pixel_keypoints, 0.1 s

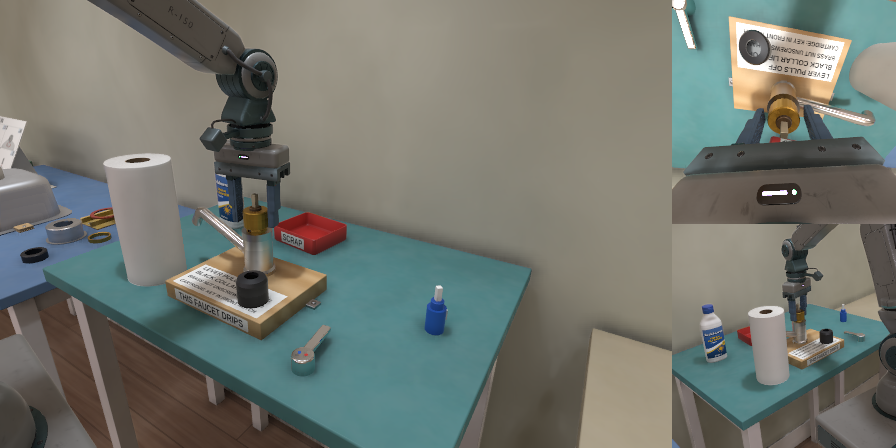R -134 -12 686, -2 92 39, -94 -15 30, 55. Camera 385, 1 -92 -38

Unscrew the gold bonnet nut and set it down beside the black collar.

R415380500428489508410485491
